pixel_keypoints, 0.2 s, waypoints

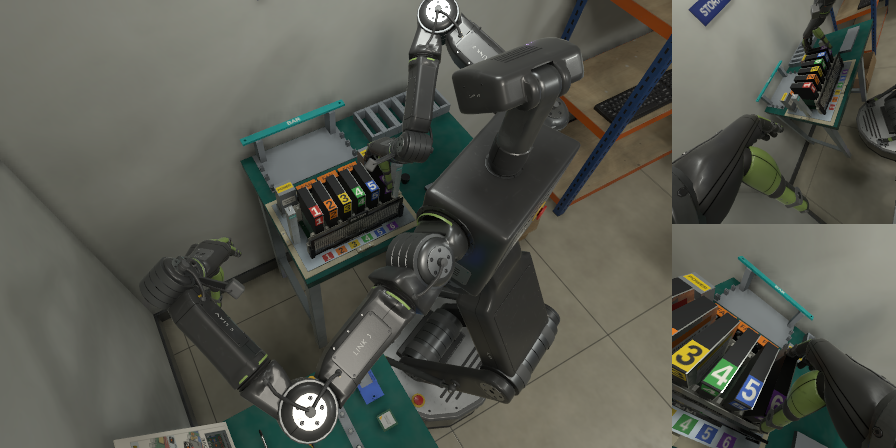R 116 -142 1266, 1 53 85, -47 -74 47, 96, tips 15 -9 124, 21 105 124, 4 103 126, -13 98 121, -28 97 106. L -224 109 956, 4 52 85, -19 84 -51, 96, tips 15 12 123, 21 -106 124, 4 -106 125, -13 -107 122, -28 -104 102. Base. Camera 1136, -2 -53 -85

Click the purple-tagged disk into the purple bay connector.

R545375500552441502532401498t502544502i499472505m500483500r500500500l500501499 L375536500 B500500500
